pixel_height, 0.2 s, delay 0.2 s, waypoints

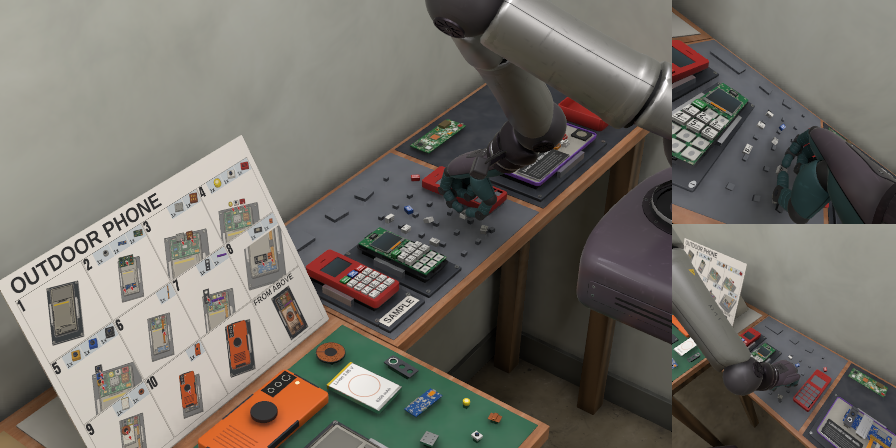R 184 1040 1476, 0 100 0, -72 -1 70, 0, tips 18 35 106, 19 57 108, 7 43 69, -10 40 61, -21 39 55. Base. Camera 1071, -1 58 81, 100 2 0

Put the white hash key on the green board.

R441240046500501499500t500503498i500497498m500500498r499501497l500501498 B499499500
